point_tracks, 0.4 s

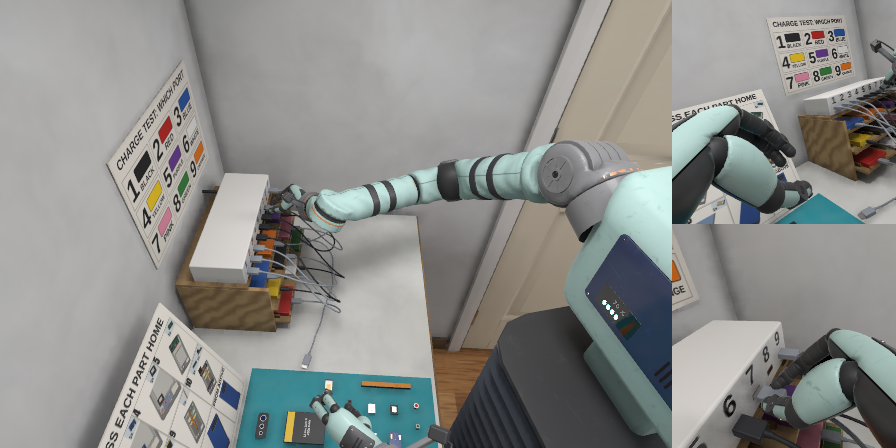R -150 -42 1000, -80 36 48, 9 -73 68, 2, tips 12 29 104, 13 49 105, 5 38 53. L 4 282 660, -17 -1 99, 84 52 15, 26, tips 13 -20 104, 18 -58 105, 4 -58 105. Base. Camera 875, 0 -70 -71
0: (310.9, 185.4, 0.942)
1: (271.3, 208.8, 0.992)
2: (273.0, 202.3, 1.008)
3: (0.012, 0.029, 0.104)
4: (0.013, 0.049, 0.105)
5: (0.005, 0.038, 0.053)
10: (353.4, 442.2, 0.541)
11: (349.4, 408.7, 0.663)
12: (325.0, 395.5, 0.656)
13: (0.013, -0.020, 0.104)
14: (0.018, -0.058, 0.105)
15: (0.004, -0.058, 0.105)
base: (0.000, 0.000, 0.000)

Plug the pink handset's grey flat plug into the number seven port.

0: (307.9, 185.8, 0.942)
1: (268.6, 208.8, 0.994)
2: (270.3, 203.0, 1.008)
3: (0.018, 0.059, 0.089)
4: (0.020, 0.018, 0.088)
10: (352.5, 442.2, 0.542)
11: (348.9, 408.8, 0.663)
12: (324.2, 395.4, 0.657)
14: (0.018, -0.059, 0.105)
